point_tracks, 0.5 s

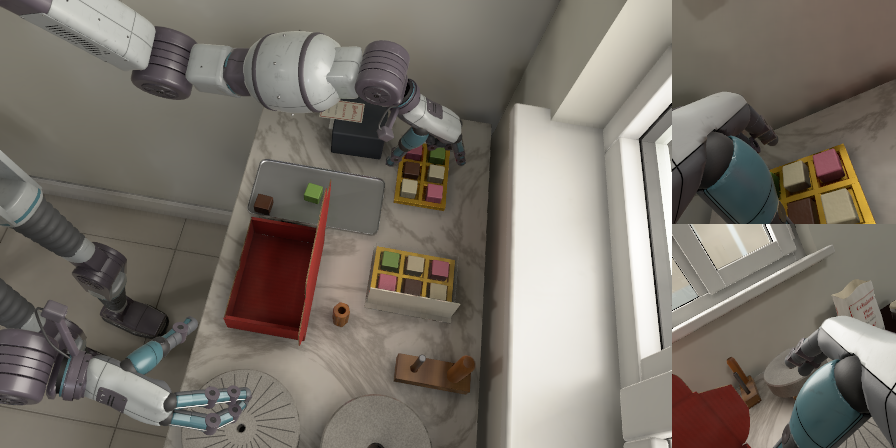R -183 203 809, 69 -20 70, 62 65 -43, 119, tips 21 -14 152, 30 130 154, 6 130 155. L 185 -132 1117, -4 47 88, -100 2 -6, 86, tips 22 14 152, 22 -130 153, 9 -55 93. Base. Camera 1792, 5 -46 -89
0: (134.3, 394.6, 0.725)
1: (187.0, 326.0, 0.839)
2: (236.9, 397.8, 0.779)
3: (0.021, -0.014, 0.152)
4: (0.030, 0.130, 0.154)
5: (0.006, 0.130, 0.155)
10: (438.3, 120.7, 1.011)
11: (400.3, 158.6, 1.114)
12: (451.7, 158.1, 1.120)
13: (0.022, 0.014, 0.152)
14: (0.022, -0.130, 0.153)
15: (0.009, -0.055, 0.093)
base: (0.000, 0.000, 0.000)

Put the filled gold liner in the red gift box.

0: (134.3, 394.5, 0.725)
1: (187.0, 325.9, 0.838)
2: (236.9, 397.7, 0.779)
10: (439.2, 122.3, 1.015)
11: (401.2, 159.2, 1.119)
12: (452.2, 158.6, 1.125)
15: (0.009, -0.055, 0.092)
